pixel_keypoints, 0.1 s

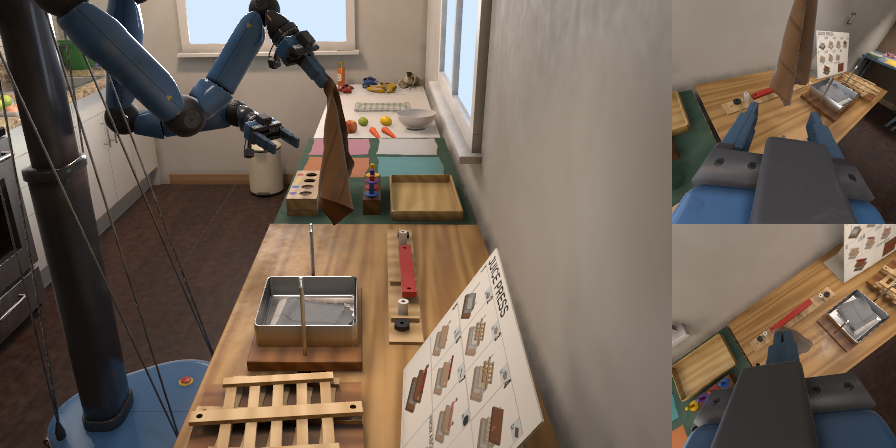R -31 -340 1419, 63 77 -8, -53 35 -78, 2. L -142 -216 1638, 67 49 -56, -73 29 -62, 70. Base. Camera 709, -3 -92 -40

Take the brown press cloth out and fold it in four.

R455228500487284498484286502 L421355500 B500500500
